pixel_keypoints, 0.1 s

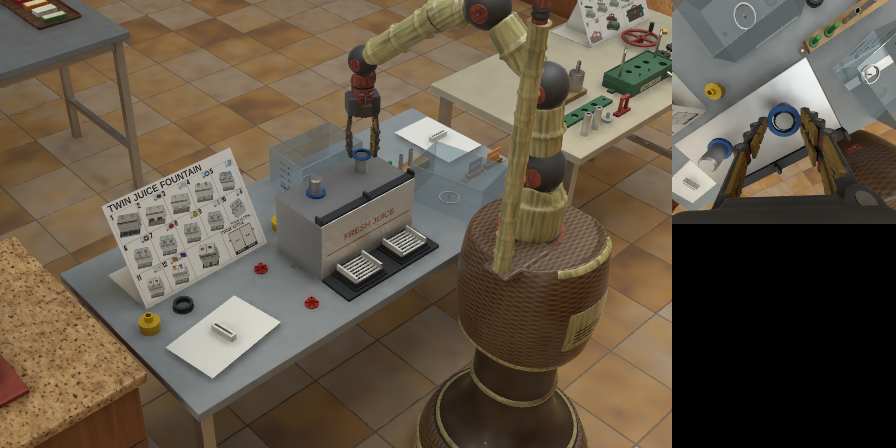R 74 -214 2511, 1 81 59, 98 -13 17, 54. Base. Camera 1616, 1 -79 -61

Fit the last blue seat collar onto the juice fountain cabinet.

R526334501513388504536390498 B500500500
